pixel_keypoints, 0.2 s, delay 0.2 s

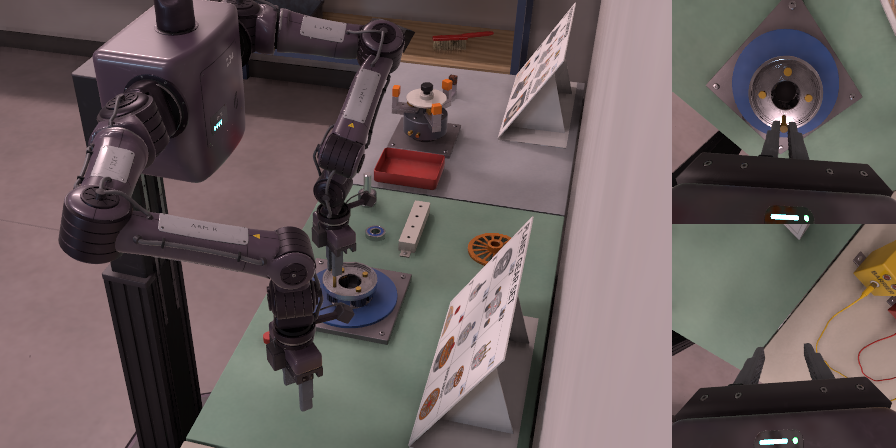R -65 280 1490, 2 81 58, 45 52 -73, 56. L -3 93 1892, 1 81 59, 46 51 -72, 11. Base. Camera 1289, -2 -81 -58

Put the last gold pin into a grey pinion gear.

R458668500452724500470768500 L497510509501582509495572507 B500500500
